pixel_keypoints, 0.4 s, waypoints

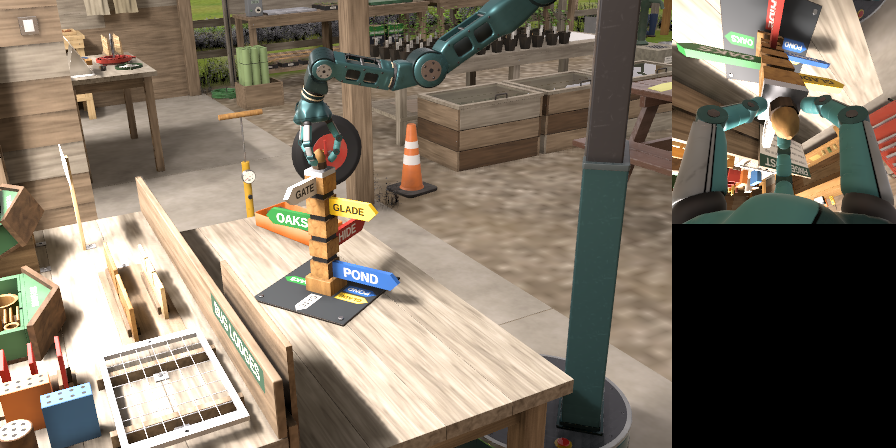R -44 -169 1789, 14 97 17, 63 5 -78, 46, tips 0 -31 153, 27 16 152, -27 16 153. Base. Camera 892, -5 -93 -38

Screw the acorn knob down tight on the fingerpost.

R469334492469405489494398510t500500500i500500500m500500500 B500500500
